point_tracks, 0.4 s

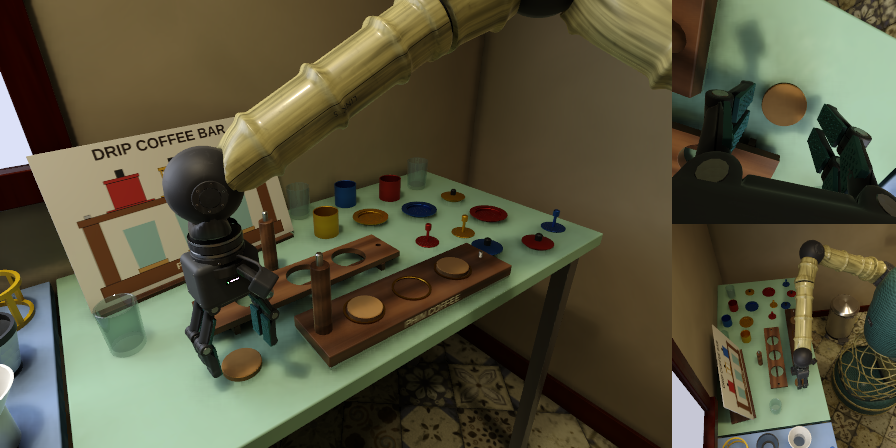R -135 163 551, 5 89 45, -77 32 -55, 71. Camera 433, -3 -89 -45
0: (221.2, 268.1, 0.497)
1: (265.2, 326.3, 0.577)
2: (205.1, 358.5, 0.526)

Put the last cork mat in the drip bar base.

0: (225.5, 286.3, 0.507)
1: (267.6, 341.4, 0.586)
2: (210.2, 373.7, 0.536)
